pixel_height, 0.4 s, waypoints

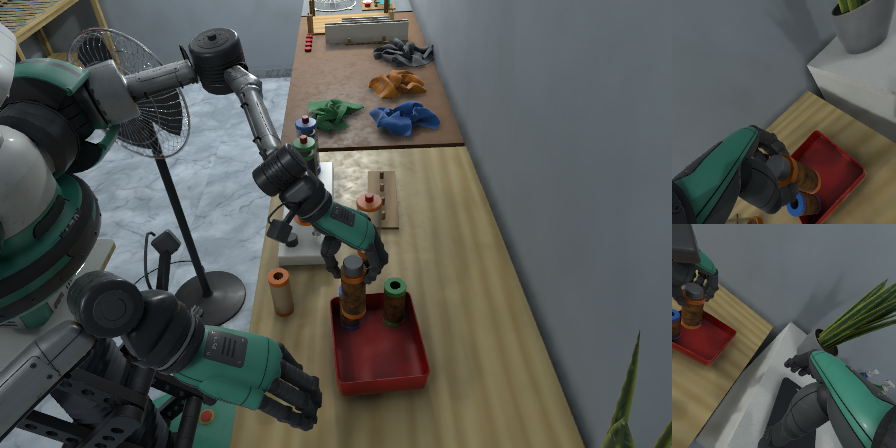R -110 502 270, 0 100 0, 100 0 0, 96, tips 15 -12 123, 21 106 124, 4 106 125, -13 107 122, -28 104 102. L 1 579 526, -1 100 1, -99 -1 14, 36, tips 14 -23 124, 21 -73 125, 4 -74 125, -12 -69 121, -27 -70 110. Base. Camera 806, -3 66 75, 100 4 0

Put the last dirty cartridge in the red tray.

R259395304t500500500 L352297164500500500485t501477493i499514497m500510497r500500500l500500500 B500500500
